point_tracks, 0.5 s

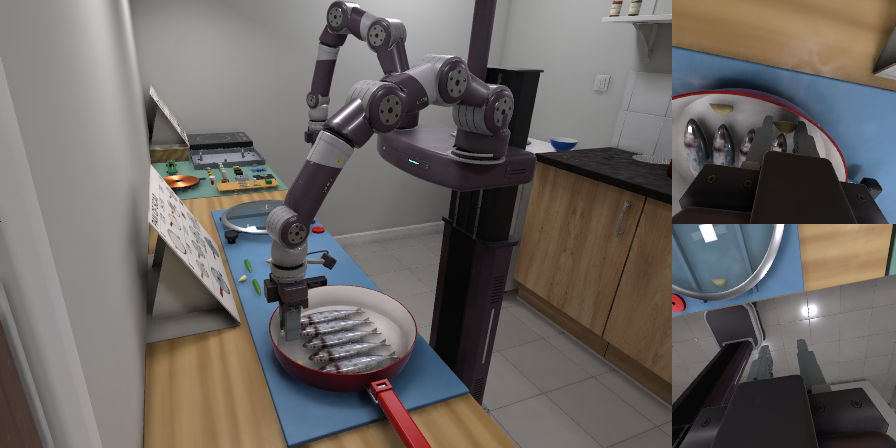R -65 -221 1567, -2 92 39, -36 -36 86, 35. L -93 210 870, -3 92 39, -36 -37 85, 29. Base. Camera 577, 2 -92 -39
0: (317.0, 128.7, 1.521)
1: (319.5, 163.8, 1.544)
2: (314.6, 160.2, 1.591)
10: (287.9, 275.4, 0.823)
11: (285.5, 320.5, 0.891)
12: (292.2, 334.8, 0.849)
base: (0.000, 0.000, 0.000)

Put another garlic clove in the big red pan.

0: (317.0, 128.7, 1.522)
1: (319.5, 163.8, 1.544)
2: (314.6, 160.2, 1.591)
10: (287.9, 282.0, 0.829)
11: (285.8, 326.8, 0.896)
12: (292.0, 340.3, 0.856)
